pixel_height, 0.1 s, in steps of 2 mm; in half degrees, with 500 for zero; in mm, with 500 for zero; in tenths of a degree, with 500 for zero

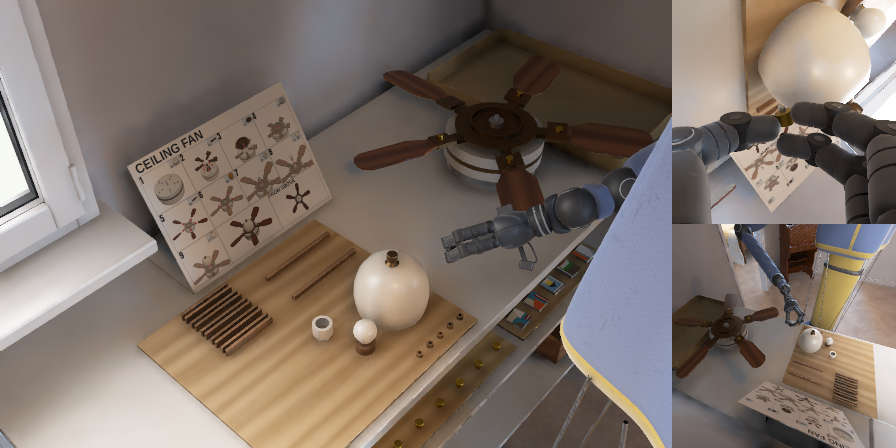R 192 1090 1134, -88 46 5, -39 -67 -63, 2, tips 0 -15 159, 15 15 160, -15 5 158. Base. Camera 1996, -2 66 75, 100 3 0

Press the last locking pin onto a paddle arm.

R450268446524490513498t500504497i500493497m500501500 B500500500
